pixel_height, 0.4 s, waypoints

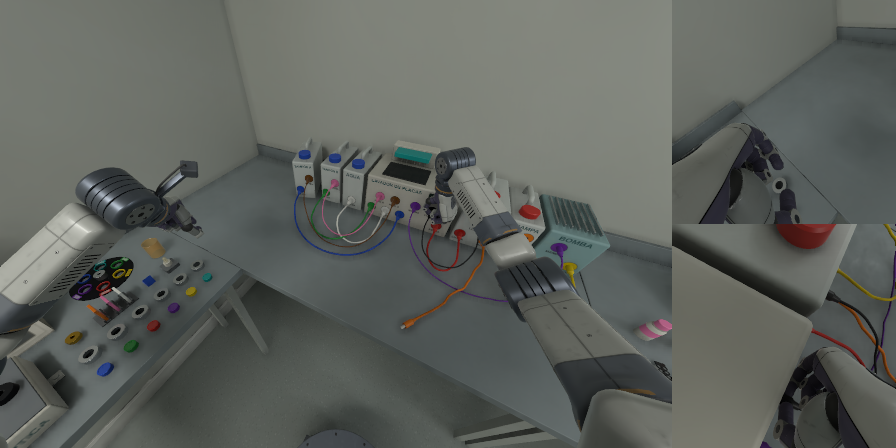R 303 488 567, -40 81 42, 70 57 -44, 0, tips 16 40 105, 18 61 108, 7 45 62, -10 42 56, -22 41 51. L -340 384 398, 21 96 19, 67 0 -74, 13, tips 17 -28 107, 17 -67 108, 7 -44 74, -10 -40 66, -21 -39 60. Base. Head 0 43. Camera 581, 0 68 73, 100 0 0

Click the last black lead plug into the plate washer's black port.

R426213096511501522500t506526477i508469475m500500500r500500501l500500500 L198227197500500500501t500501499i499500500m500500500r500500500l500500500 B500500500
